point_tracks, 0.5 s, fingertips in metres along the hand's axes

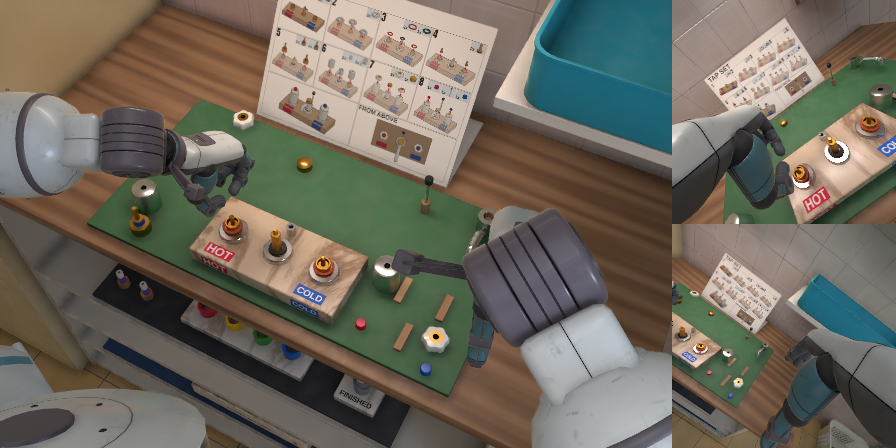R 177 80 783, 1 60 80, 39 -74 54, 119, tips 21 -14 152, 30 130 154, 6 130 155. L -180 -42 1169, 2 60 80, -57 67 -48, 3, tips 24 -41 133, 27 -75 135, 9 -55 91. Base. Camera 1043, -1 -60 -80
0: (517.3, 231.9, 0.687)
1: (478.0, 349.0, 0.746)
2: (512.5, 247.9, 0.821)
3 thumb: (0.021, -0.014, 0.152)
4 index: (0.030, 0.130, 0.154)
5 middle: (0.006, 0.130, 0.155)
10: (213.1, 147.3, 1.073)
11: (220.2, 202.1, 1.164)
12: (229.2, 192.9, 1.175)
13 thumb: (0.024, -0.041, 0.133)
14 index: (0.027, -0.075, 0.135)
15 middle: (0.009, -0.055, 0.091)
base: (0.000, 0.000, 0.000)

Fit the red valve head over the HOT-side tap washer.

0: (517.5, 232.0, 0.687)
1: (478.1, 349.1, 0.746)
2: (512.6, 247.9, 0.821)
10: (213.2, 147.4, 1.073)
11: (205.8, 216.7, 1.146)
12: (242.9, 179.2, 1.192)
13 thumb: (0.023, 0.002, 0.154)
14 index: (0.030, -0.123, 0.155)
15 middle: (0.007, -0.101, 0.149)
